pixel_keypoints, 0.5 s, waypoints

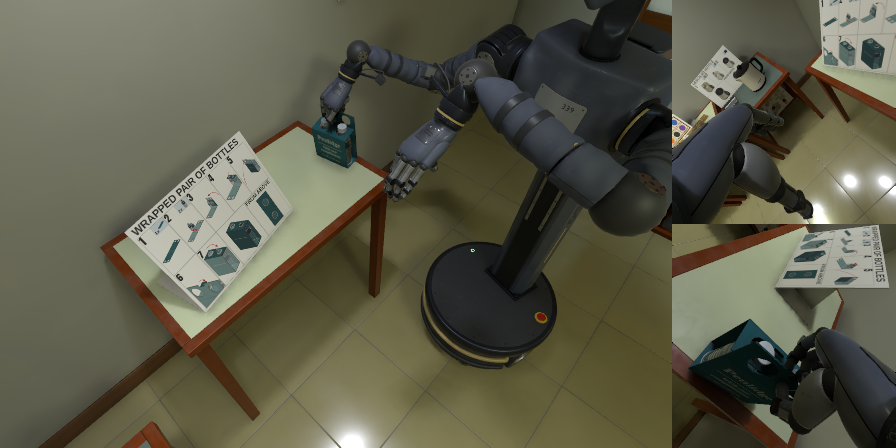R -2 -351 1343, -11 44 89, -58 70 -42, 5, tips 17 33 107, 18 61 108, 6 43 74, -10 40 66, -21 39 59. L 158 -96 838, 5 63 78, 86 -42 29, 96, tips 15 12 123, 21 -106 124, 4 -106 125, -13 -107 122, -28 -104 102. Base. Camera 981, -5 -63 -78

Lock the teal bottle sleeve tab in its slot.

R500310494499341498492353493t499485500i498511500m501500500r500500500l500500499 L580361500 B500500500
